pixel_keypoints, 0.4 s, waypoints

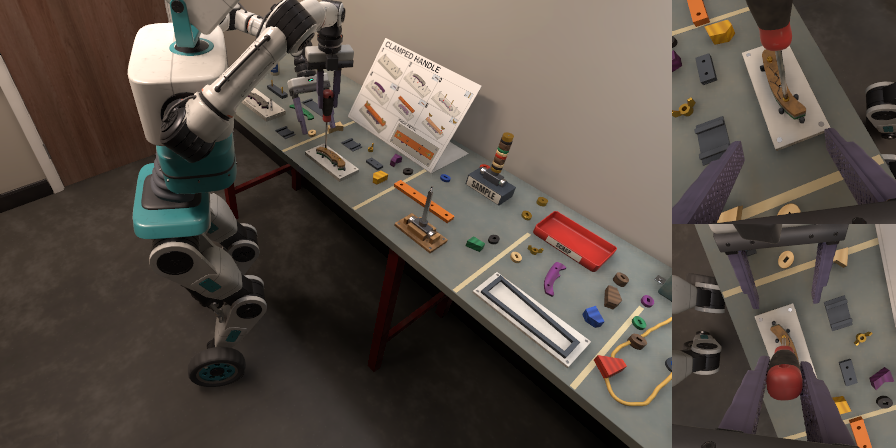R -25 -363 1356, -5 72 70, 97 -12 19, 33. L -58 -320 1502, 22 95 21, -89 28 -35, 90. Base. Camera 889, 5 -72 -70

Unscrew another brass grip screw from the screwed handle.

R492263502488321503493318502 L474301500 B500500500
